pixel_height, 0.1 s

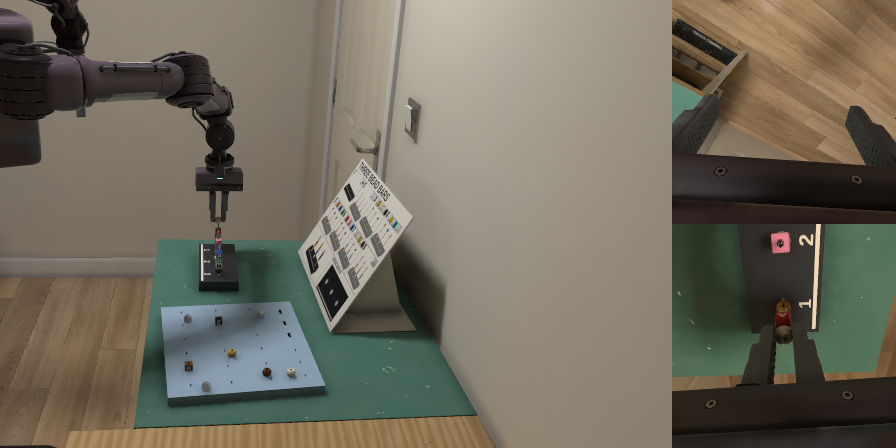R -237 645 1664, 0 100 0, -97 0 -23, 14. L -644 445 1842, 0 100 0, -61 0 79, 110. Base. Camera 764, 3 36 93, 100 -8 0

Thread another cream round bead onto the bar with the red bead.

R217216117500500500486 L072106320500500500500 B500500500
